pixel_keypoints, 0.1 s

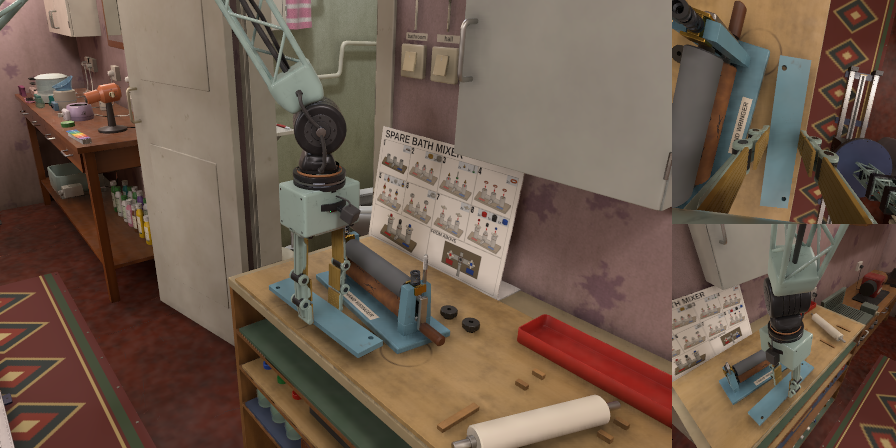R -28 149 1027, 0 92 39, -79 24 -56, 55. Base. Camera 591, 0 -92 -38

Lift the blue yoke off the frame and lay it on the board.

R482546509498622505470639510
